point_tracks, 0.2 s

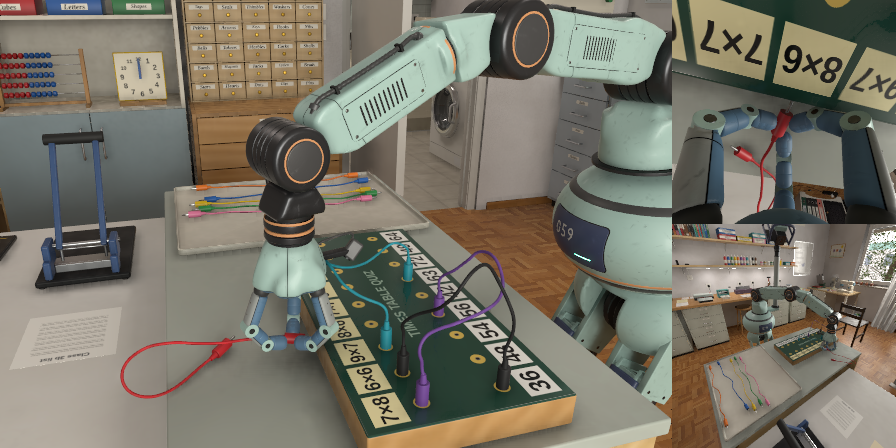R -56 155 726, -1 93 37, 0 37 -93, 14, tips 0 -17 132, 11 8 131, -13 7 131. Base. Camera 436, 0 -93 -37
0: (289.0, 259.0, 0.681)
1: (291.9, 336.2, 0.742)
2: (290.1, 351.5, 0.710)
3: (0.000, -0.017, 0.132)
4: (0.011, 0.008, 0.131)
5: (-0.013, 0.007, 0.131)
base: (0.000, 0.000, 0.000)

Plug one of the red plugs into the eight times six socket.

0: (293.4, 257.0, 0.682)
1: (295.4, 337.6, 0.735)
2: (294.4, 346.4, 0.717)
3: (0.000, -0.012, 0.129)
4: (0.011, 0.005, 0.131)
5: (-0.010, 0.004, 0.129)
